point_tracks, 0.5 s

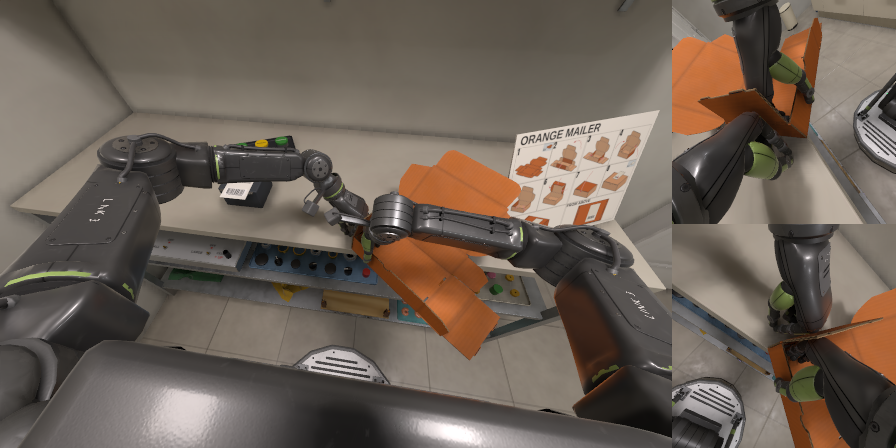R 79 85 574, -6 81 58, 13 -57 81, 45, tips 16 42 124, 16 103 124, 4 100 124, -14 104 122, -28 104 102. L 37 23 633, -7 61 79, -98 -21 7, 0, tips 15 -40 124, 17 -52 126, 6 -44 68, -10 -41 60, -22 -41 55. Base. Head 8 54. Camera 1407, 0 -59 -81
0: (373.7, 217.7, 0.505)
1: (365.8, 265.5, 0.548)
2: (366.2, 247.9, 0.601)
3: (0.016, 0.042, 0.124)
4: (0.016, 0.103, 0.124)
5: (0.004, 0.100, 0.124)
6: (-0.014, 0.104, 0.122)
7: (-0.028, 0.104, 0.102)
10: (354.1, 202.3, 0.538)
11: (344.8, 230.5, 0.634)
12: (351.7, 231.9, 0.633)
13: (0.015, -0.040, 0.124)
14: (0.017, -0.052, 0.126)
15: (0.006, -0.044, 0.068)
16: (-0.010, -0.041, 0.060)
17: (-0.022, -0.041, 0.055)
base: (0.000, 0.000, 0.000)
head: (0.141, 0.935)

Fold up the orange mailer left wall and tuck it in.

0: (372.3, 216.5, 0.507)
1: (365.6, 264.3, 0.549)
2: (365.8, 247.5, 0.601)
3: (0.014, 0.044, 0.123)
4: (0.016, 0.104, 0.124)
5: (0.004, 0.101, 0.124)
6: (-0.014, 0.105, 0.122)
10: (356.1, 206.7, 0.543)
11: (344.9, 233.1, 0.639)
12: (351.7, 234.8, 0.639)
13: (0.015, -0.044, 0.123)
14: (0.018, -0.049, 0.125)
15: (0.006, -0.044, 0.067)
17: (-0.021, -0.041, 0.055)
